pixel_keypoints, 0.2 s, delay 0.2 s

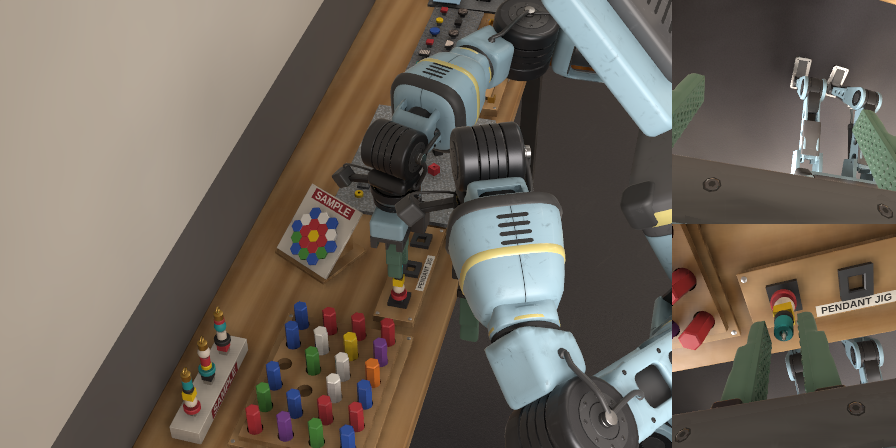R 91 57 1642, 6 76 65, 30 -64 71, 21. L 171 84 1329, 5 75 66, 30 -64 71, 110. Base. Camera 2040, -5 -75 -66

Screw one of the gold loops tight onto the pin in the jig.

R560429495 B500500500
